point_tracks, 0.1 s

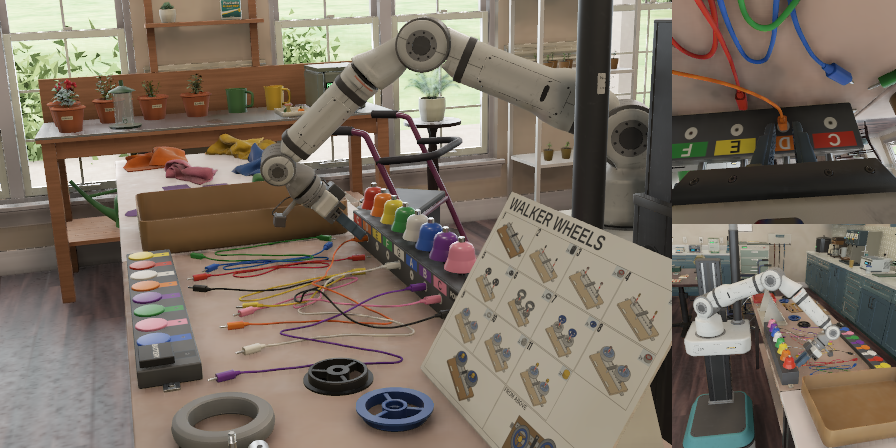R 43 15 1708, 71 60 36, -28 -23 93, 21. Base. Camera 1302, -4 -97 -26
0: (314.6, 195.2, 1.664)
1: (358.6, 232.6, 1.689)
2: (352.8, 228.0, 1.727)
base: (0.000, 0.000, 0.000)

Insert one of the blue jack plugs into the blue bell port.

0: (309.5, 185.7, 1.649)
1: (352.1, 223.1, 1.686)
2: (343.9, 218.8, 1.722)
